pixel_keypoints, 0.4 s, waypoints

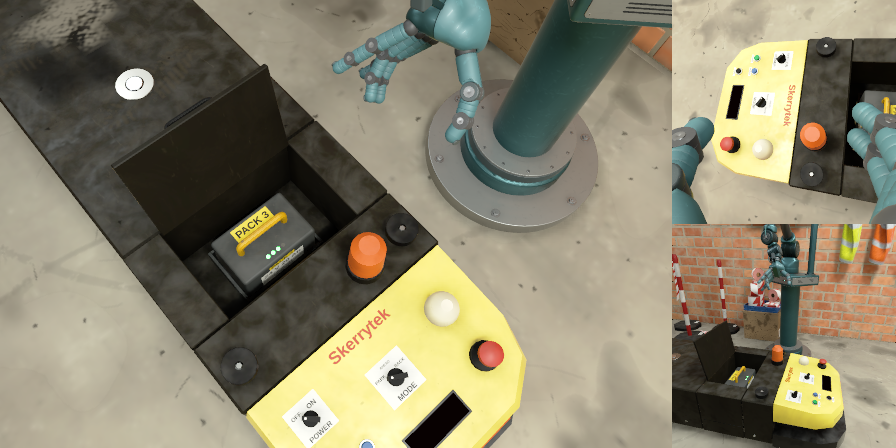R 97 -145 677, -36 86 36, -77 -50 41, 100, tips 0 -62 145, 35 103 129, 12 57 147, -12 57 147, -35 103 129. Camera 1350, 3 -39 -92

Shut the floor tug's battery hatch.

R542180583535334586487294581t500510499i500499500m500482500r500482500l500499500
